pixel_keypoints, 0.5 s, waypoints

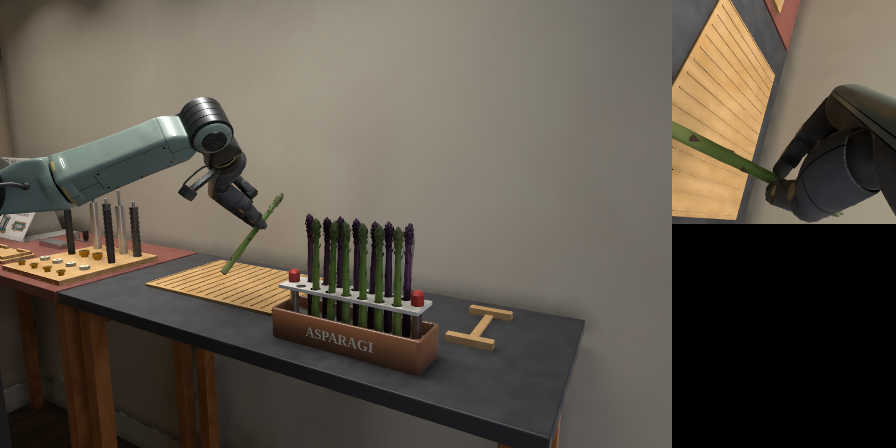R -162 -5 988, 56 67 50, -57 -12 81, 0, tips 19 45 149, 21 70 150, 8 53 78, -14 51 69. Base. Camera 354, 0 -98 -18

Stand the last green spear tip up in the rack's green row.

R371437343441467334438463346t501506498i501493498m500500500r500500500 B500500500
